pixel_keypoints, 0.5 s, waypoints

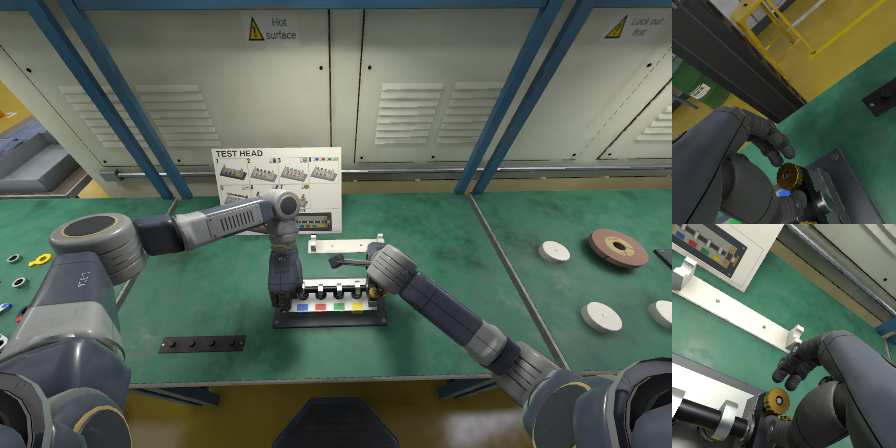R 97 129 668, 0 65 76, 13 -75 65, 33, tips 14 23 124, 24 71 125, 6 71 125, -10 41 63, -21 40 56. L -132 178 629, 0 66 75, -5 -75 66, 33, tips 16 -23 124, 23 -71 126, 6 -71 125, -10 -41 61, -21 -40 55. Base. Camera 710, 0 -66 -75

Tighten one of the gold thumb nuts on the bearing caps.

R543523474537579472538549482t501497501i499503500m500503500r500499503l500500503 L437559472446586472447611479t499497500i500503500m500503501r500501505l500501505 B500500500
